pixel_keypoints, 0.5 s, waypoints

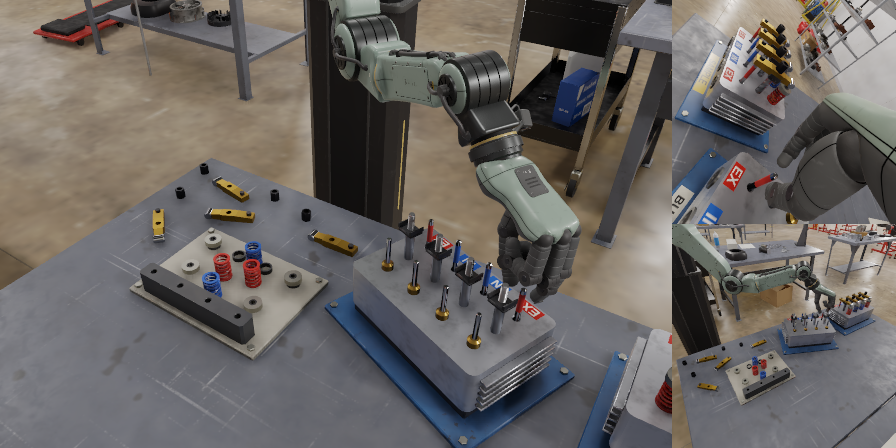R 243 75 772, -6 88 47, 58 42 -70, 10, tips 20 35 148, 21 77 150, 8 52 89, -13 49 79. Base. Camera 703, -1 -79 -61

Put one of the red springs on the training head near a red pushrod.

R712440482681561482698575486t500500500i500500500m500500501r500500500
